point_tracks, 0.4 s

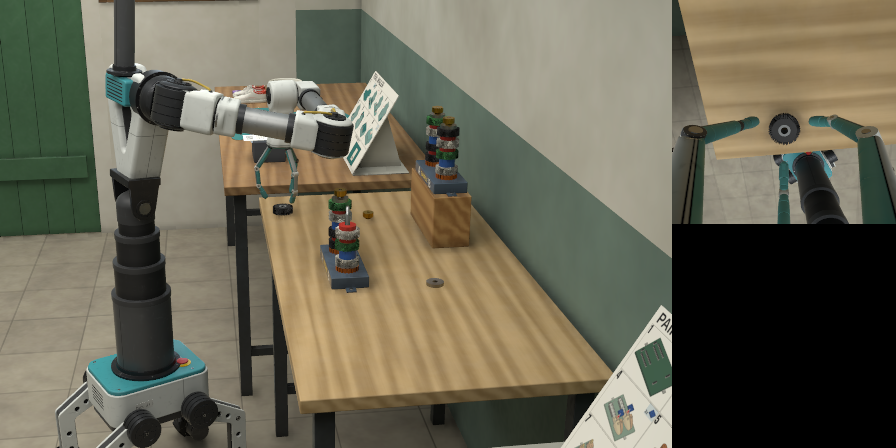R -152 -84 2738, 0 94 34, -46 30 -84, 85, tips 0 -49 199, 43 25 200, -42 24 199. Base. Camera 917, 0 -94 -34
0: (281.2, 153.3, 2.698)
1: (291.1, 188.7, 2.782)
2: (272.5, 198.8, 2.694)
3: (0.000, -0.049, 0.199)
4: (0.043, 0.025, 0.200)
5: (-0.042, 0.024, 0.199)
base: (0.000, 0.000, 0.000)

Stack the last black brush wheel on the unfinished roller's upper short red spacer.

0: (281.0, 156.7, 2.702)
1: (290.4, 192.2, 2.785)
2: (272.9, 201.9, 2.702)
3: (0.000, -0.045, 0.200)
4: (0.040, 0.023, 0.200)
5: (-0.039, 0.023, 0.200)
